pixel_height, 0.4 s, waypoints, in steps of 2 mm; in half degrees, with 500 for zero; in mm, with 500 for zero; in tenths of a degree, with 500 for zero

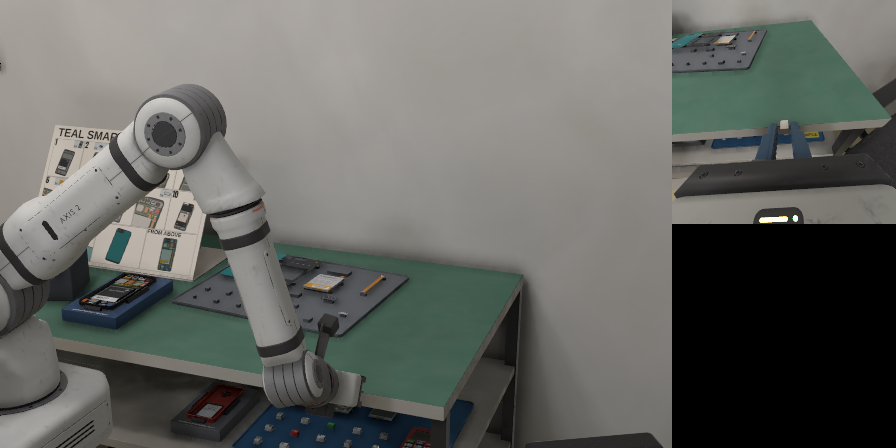R 7 730 1383, 32 50 81, 93 0 -37, 18. Base. Camera 1539, 0 31 95, 100 1 0

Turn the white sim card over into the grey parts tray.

R345389403 B500500500
